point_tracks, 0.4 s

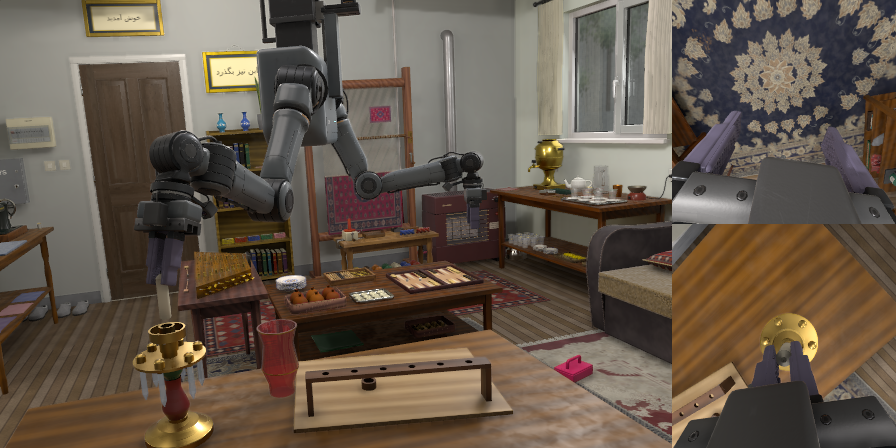R -280 86 872, -6 98 -19, -94 0 33, 17. L 473 -5 1870, 6 98 17, -13 18 -98, 94. Base. Camera 1340, -6 -98 -17
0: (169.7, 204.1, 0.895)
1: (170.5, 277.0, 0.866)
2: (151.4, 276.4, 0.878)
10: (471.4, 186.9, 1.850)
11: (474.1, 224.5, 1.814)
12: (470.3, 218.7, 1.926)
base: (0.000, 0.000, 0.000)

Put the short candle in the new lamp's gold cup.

0: (170.0, 206.1, 0.895)
1: (169.0, 279.0, 0.868)
2: (153.0, 278.4, 0.878)
10: (471.4, 186.9, 1.849)
11: (474.1, 224.5, 1.814)
12: (470.3, 218.7, 1.925)
